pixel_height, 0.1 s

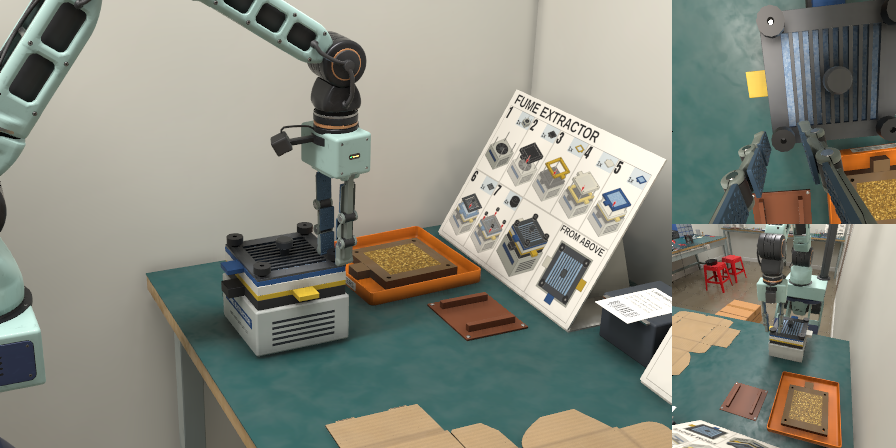R 5 651 1488, 0 100 0, -56 0 83, 35. Base. Camera 806, 0 38 92, 100 -1 0

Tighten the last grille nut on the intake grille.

R334244155500445500500 B500500500
